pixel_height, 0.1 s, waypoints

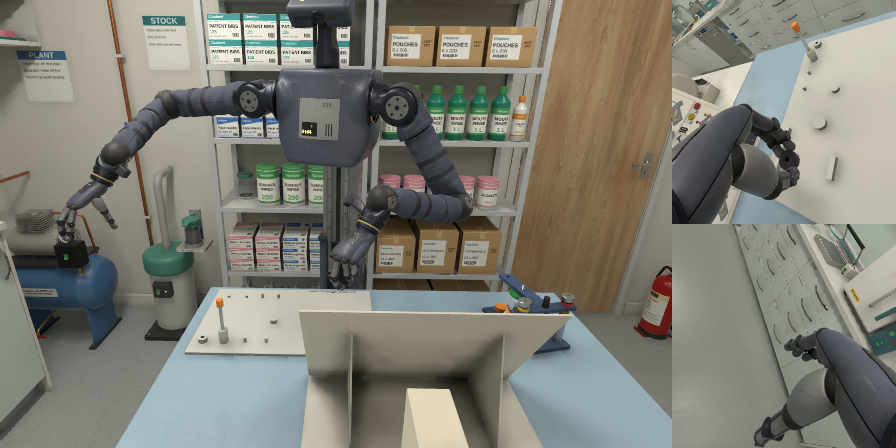R -676 430 1024, 0 100 0, -70 0 -71, 96, tips 15 -12 123, 21 106 124, 4 106 125, -13 107 122, -28 104 102. L 24 490 859, -1 100 0, 76 0 66, 18, tips 15 -29 124, 24 -62 125, 6 -62 125, -10 -42 56, -22 -42 51. Base. Camera 615, 0 37 93, 100 -1 0

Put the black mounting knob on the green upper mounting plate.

R090230185500500500500t500500500 L368278145500473499486t501490498i499506498m500505498r500501501l501501501 B500500500
